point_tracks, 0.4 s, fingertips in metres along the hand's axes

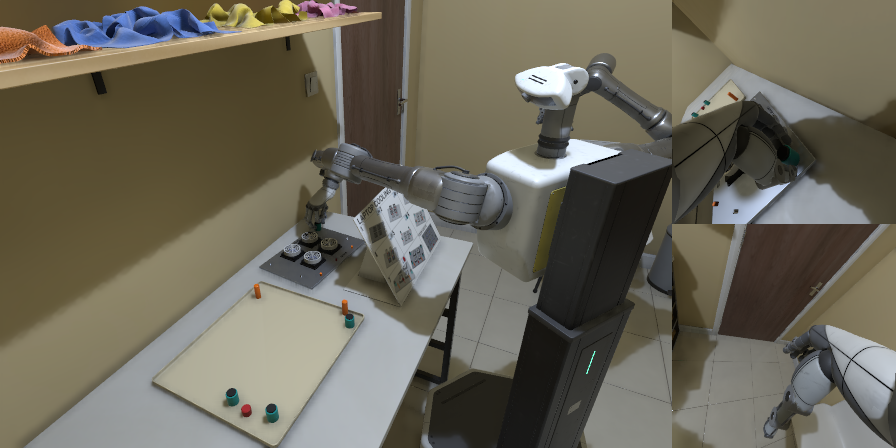R 803 -368 1504, 5 87 49, -46 -42 79, 104, tips 9 -10 133, 25 112 135, 7 113 135, -11 113 131. L -71 -4 1594, 5 87 49, 71 -38 59, 32, tips 15 -26 134, 26 -75 135, 7 -74 135, -11 -44 71. Base. Camera 819, -5 -87 -49
0: (560.6, 89.5, 1.445)
1: (568.5, 127.0, 1.456)
2: (539.0, 119.4, 1.553)
3 thumb: (0.009, -0.010, 0.133)
4 index: (0.025, 0.112, 0.135)
5 middle: (0.007, 0.113, 0.135)
6 ring: (-0.011, 0.113, 0.131)
10: (314.5, 194.3, 1.534)
11: (321.7, 219.6, 1.609)
12: (311.8, 224.6, 1.578)
13 thumb: (0.015, -0.026, 0.134)
14 index: (0.026, -0.075, 0.135)
15 middle: (0.007, -0.074, 0.135)
16 ring: (-0.011, -0.044, 0.071)
base: (0.000, 0.000, 0.000)

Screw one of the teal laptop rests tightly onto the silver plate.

0: (560.5, 89.5, 1.445)
1: (568.5, 127.0, 1.455)
2: (539.0, 119.4, 1.553)
10: (314.5, 194.5, 1.533)
11: (320.9, 220.2, 1.605)
12: (312.6, 224.4, 1.579)
13 thumb: (0.015, -0.030, 0.134)
14 index: (0.026, -0.070, 0.135)
15 middle: (0.007, -0.070, 0.135)
